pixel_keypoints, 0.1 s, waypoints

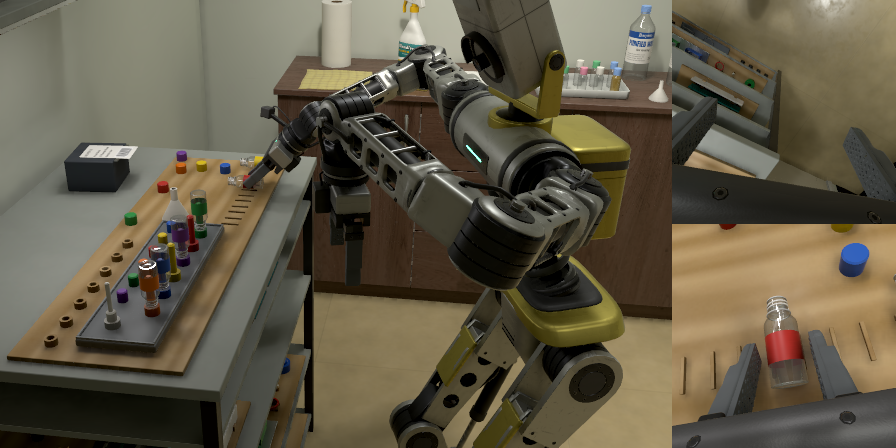R -189 -103 1780, -71 59 39, 12 -45 89, 43. L 12 46 1134, -1 89 45, 18 44 -88, 110. Base. Camera 1607, 1 -90 -45

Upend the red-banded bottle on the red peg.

R452381500413438502419423498
